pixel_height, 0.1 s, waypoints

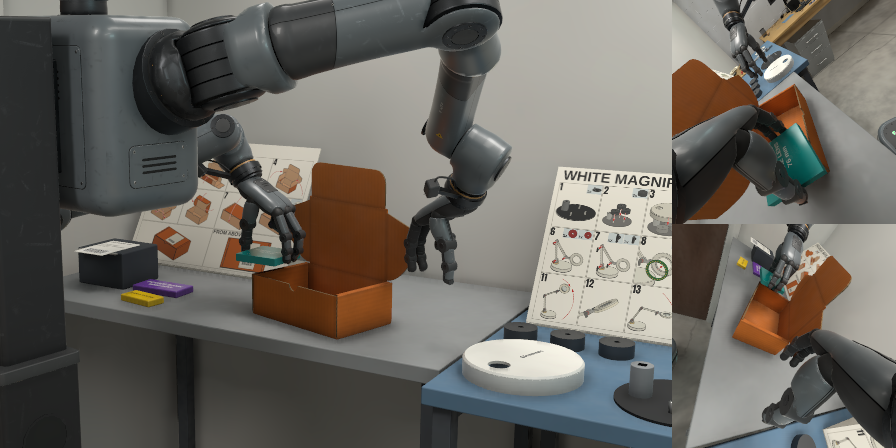R 158 362 1509, 1 100 2, -46 -1 89, 73, tips 17 2 123, 28 91 125, 6 92 125, -13 40 67. L -121 381 1714, 0 100 0, -86 0 50, 80, tips 17 3 124, 28 -94 125, 6 -94 125, -14 -43 56. Base. Camera 494, 0 19 98, 100 -1 0

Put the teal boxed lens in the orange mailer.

R432268132500499500499t500500500i500500500m500500501r500500500 L308259105500502500486t500490501i500505501m500505500r500501501
